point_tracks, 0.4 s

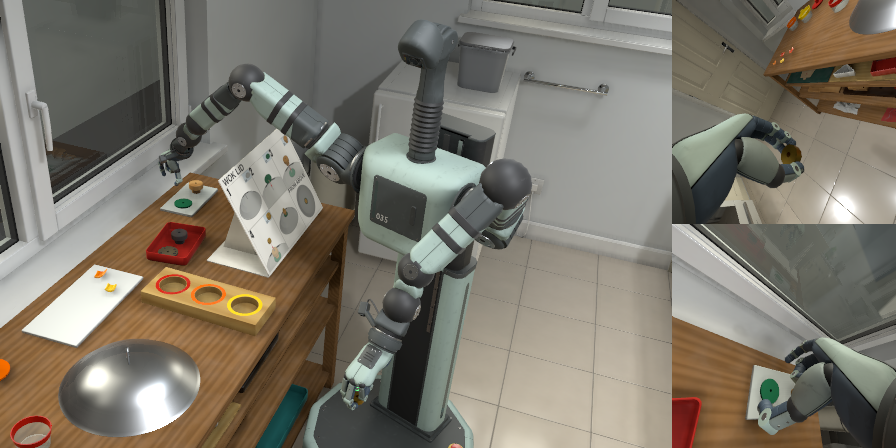R -488 -131 2080, -7 86 51, -66 -42 63, 40, tips 13 3 97, 13 76 99, 5 36 63, -9 34 56. L 40 331 1350, -6 86 51, 65 -36 67, 20, tips 12 -22 104, 21 -53 106, 4 -55 105, -9 -36 47. Base. Camera 1131, 7 -85 -51
0: (167.1, 141.1, 2.019)
1: (174.6, 182.4, 2.061)
2: (164.1, 174.5, 2.099)
3: (0.013, 0.003, 0.097)
4: (0.013, 0.076, 0.099)
5: (0.005, 0.036, 0.063)
6: (-0.009, 0.034, 0.056)
10: (360.7, 348.3, 1.288)
11: (362.4, 390.8, 1.363)
12: (349.3, 401.7, 1.336)
13: (0.012, -0.022, 0.104)
14: (0.021, -0.053, 0.106)
15: (0.004, -0.055, 0.105)
16: (-0.009, -0.036, 0.047)
base: (0.000, 0.000, 0.000)

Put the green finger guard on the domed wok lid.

0: (178.5, 146.9, 2.107)
1: (184.4, 186.6, 2.147)
2: (176.4, 178.4, 2.189)
3: (0.012, 0.003, 0.098)
6: (-0.009, 0.034, 0.055)
10: (360.7, 348.0, 1.288)
11: (360.1, 392.5, 1.358)
12: (351.7, 399.5, 1.341)
13: (0.014, -0.032, 0.102)
14: (0.019, -0.047, 0.104)
15: (0.004, -0.050, 0.104)
16: (-0.009, -0.037, 0.047)
